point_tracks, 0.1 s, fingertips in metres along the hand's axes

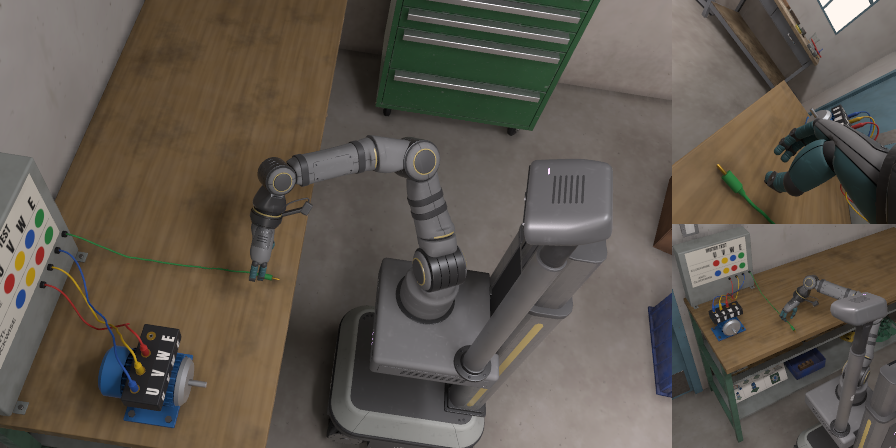R -164 94 1363, -22 53 82, -17 80 -57, 23, tips 13 22 104, 20 57 105, 6 57 105. Base. Camera 1285, 9 -54 -84
0: (265.0, 238.4, 1.264)
1: (260.3, 258.9, 1.375)
2: (255.5, 275.8, 1.350)
3 thumb: (0.013, 0.022, 0.104)
4 index: (0.020, 0.057, 0.105)
5 middle: (0.006, 0.057, 0.105)
base: (0.000, 0.000, 0.000)

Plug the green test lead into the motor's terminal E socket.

0: (261.7, 235.8, 1.288)
1: (265.4, 256.3, 1.400)
2: (260.3, 273.0, 1.377)
